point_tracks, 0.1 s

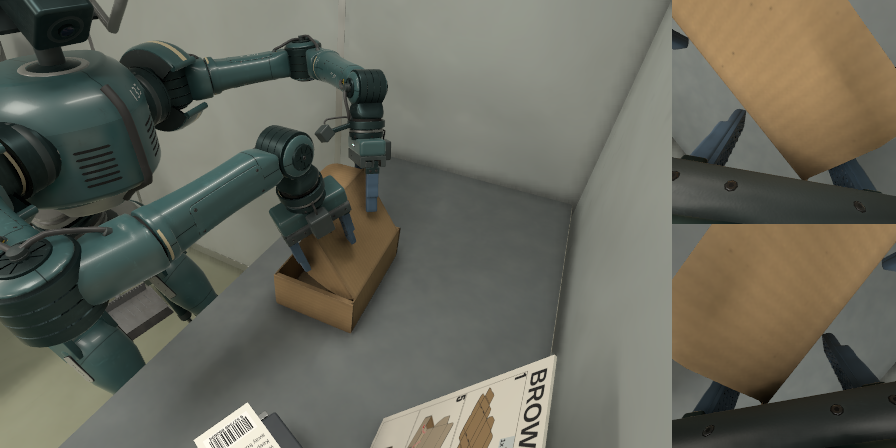R -14 43 690, 25 66 71, 85 -51 17, 78. L 59 -49 809, 2 94 33, -17 -32 93, 78. Base. Camera 596, 3 -80 -60
0: (304.5, 197.9, 0.605)
1: (301.3, 263.7, 0.682)
2: (351.2, 233.4, 0.698)
10: (365.1, 136.1, 0.770)
11: (359.2, 191.8, 0.855)
12: (371.1, 205.0, 0.763)
base: (0.000, 0.000, 0.000)

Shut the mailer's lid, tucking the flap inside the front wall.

0: (301.5, 207.7, 0.617)
1: (297.6, 270.9, 0.694)
2: (346.7, 241.8, 0.711)
10: (362.8, 142.9, 0.783)
11: (356.5, 197.0, 0.868)
12: (368.4, 210.7, 0.777)
